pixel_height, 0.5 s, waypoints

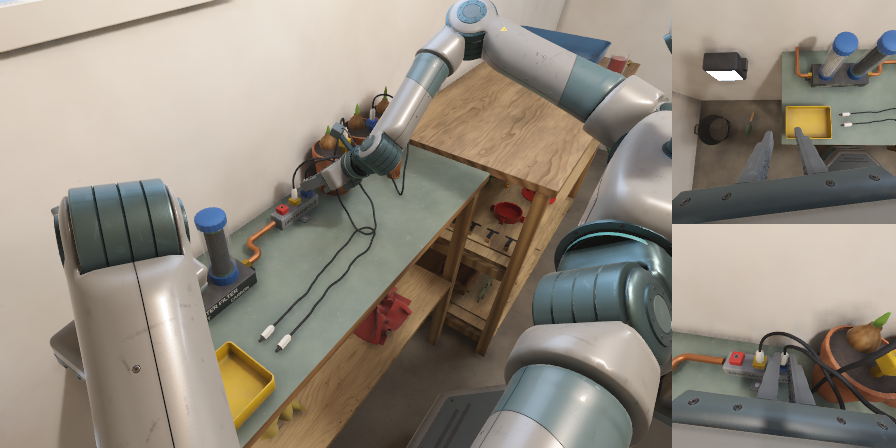R -66 615 876, -61 63 48, 62 -1 79, 13. L -215 441 259, -27 95 16, 50 0 87, 39. Base. Camera 691, 0 65 76, 100 0 0

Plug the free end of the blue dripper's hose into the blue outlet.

R309191053498500497487 L146369249500500500500 B500500500
